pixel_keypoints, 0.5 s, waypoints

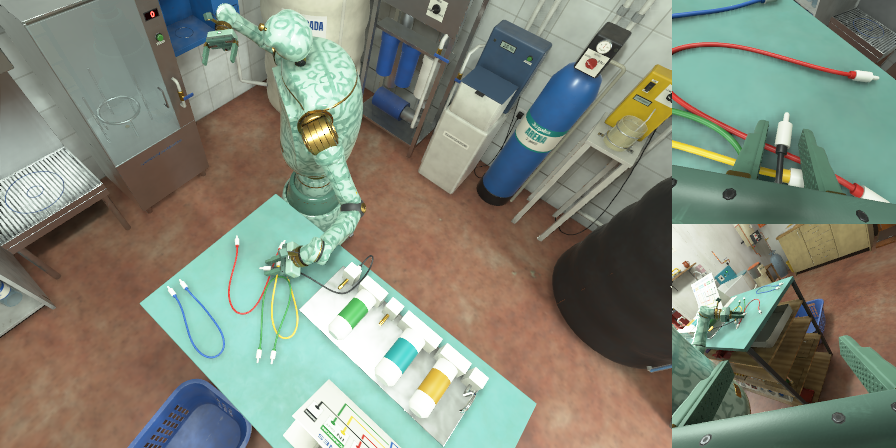R -458 -638 1446, -8 97 -24, -97 -2 25, 110. L -228 148 1260, -83 31 46, -2 -85 53, 33. Base. Camera 1186, 9 -52 -85

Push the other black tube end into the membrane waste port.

R387216500 L460551501433560495432568509 B500500500
